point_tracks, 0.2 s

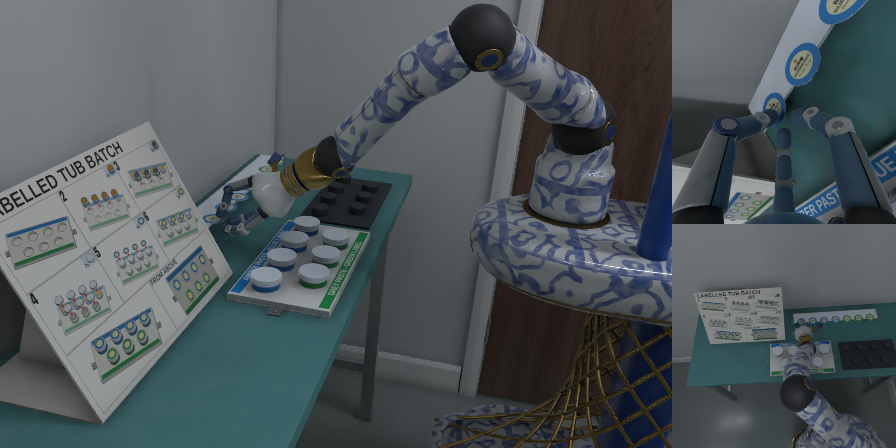R -204 -8 1278, -81 43 40, 54 82 20, 18, tips 0 -16 147, 15 9 147, -15 8 147. Base. Camera 578, 6 -91 -40
0: (276.3, 189.9, 1.230)
1: (221.5, 210.6, 1.274)
2: (232.8, 226.8, 1.282)
3: (0.000, -0.016, 0.147)
4: (0.015, 0.009, 0.147)
5: (-0.015, 0.008, 0.147)
base: (0.000, 0.000, 0.000)

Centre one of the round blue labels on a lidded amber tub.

0: (272.0, 190.0, 1.233)
1: (218.2, 211.9, 1.276)
2: (226.8, 224.5, 1.282)
3: (0.000, -0.011, 0.147)
4: (0.011, 0.006, 0.147)
5: (-0.011, 0.005, 0.147)
